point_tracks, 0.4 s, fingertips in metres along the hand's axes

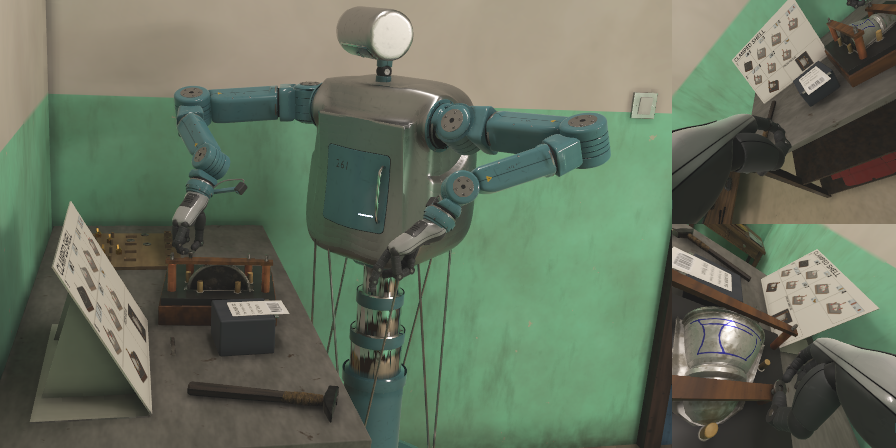R -333 68 1945, -5 97 25, -46 21 -87, 8, tips 17 30 107, 18 62 108, 6 44 68. L 132 123 1690, -6 96 26, 87 -8 49, 0, tips 33 -78 95, 29 -110 121, 5 -40 64. Base. Camera 1535, 6 -96 -26
0: (188.0, 201.4, 1.915)
1: (191.3, 251.5, 1.957)
2: (183.9, 254.4, 1.933)
3 thumb: (0.017, 0.030, 0.107)
4 index: (0.018, 0.062, 0.108)
5 middle: (0.006, 0.044, 0.068)
10: (407.0, 226.8, 1.659)
11: (406.2, 285.1, 1.695)
12: (397.8, 286.2, 1.685)
13 thumb: (0.033, -0.078, 0.095)
14 index: (0.029, -0.110, 0.121)
15 middle: (0.005, -0.040, 0.064)
base: (0.000, 0.000, 0.000)

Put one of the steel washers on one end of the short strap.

0: (188.1, 203.3, 1.916)
1: (190.9, 253.6, 1.957)
2: (184.2, 256.1, 1.935)
3 thumb: (0.017, 0.031, 0.106)
4 index: (0.018, 0.058, 0.107)
5 middle: (0.006, 0.044, 0.067)
10: (407.0, 226.9, 1.659)
11: (406.2, 285.1, 1.695)
12: (397.7, 286.2, 1.685)
